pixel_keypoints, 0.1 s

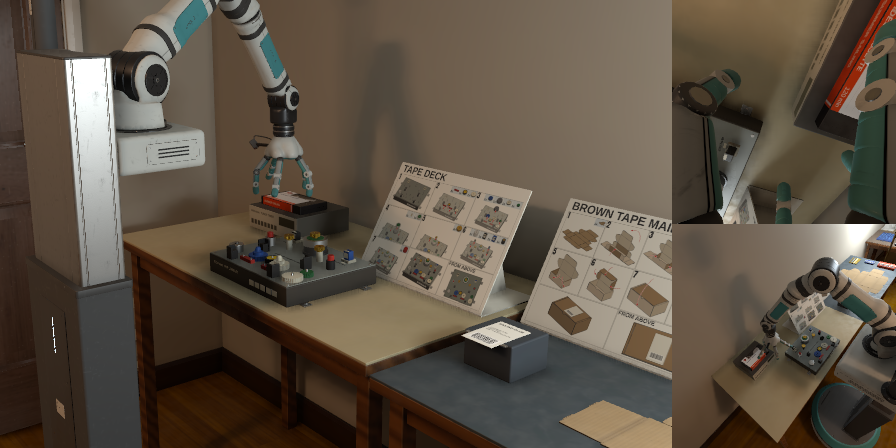R -144 -99 2347, 0 97 26, 99 -3 14, 140, tips 0 -78 147, 111 -36 131, 46 63 147, -46 63 147, -110 -35 132. Base. Camera 1484, 0 -96 -26

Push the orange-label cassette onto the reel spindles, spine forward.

R449379513421444508479440518t500498500i501500498m501501500r499501500l497499497 B500500500
